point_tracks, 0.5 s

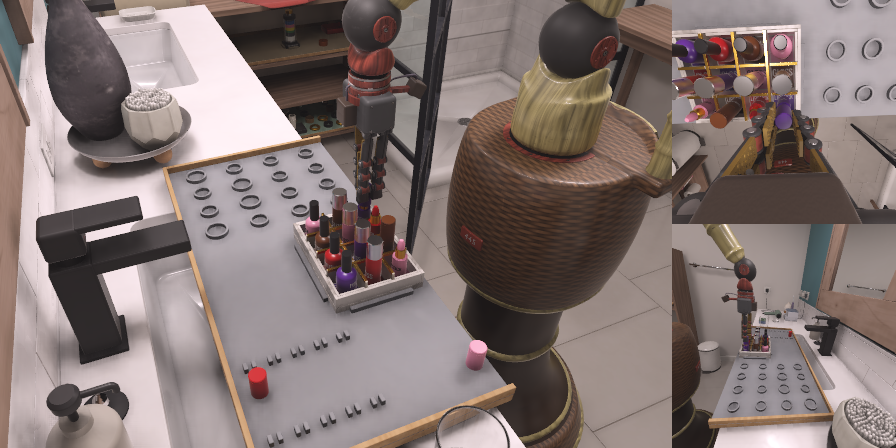R 50 -67 932, 0 78 63, -38 -58 72, 22. Base. Camera 648, 0 -78 -63
0: (366.7, 120.9, 0.856)
1: (369.4, 190.3, 0.917)
2: (359.1, 177.4, 0.946)
base: (0.000, 0.000, 0.000)

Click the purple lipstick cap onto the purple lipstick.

0: (367.5, 128.5, 0.866)
1: (369.0, 195.2, 0.930)
2: (361.2, 185.3, 0.952)
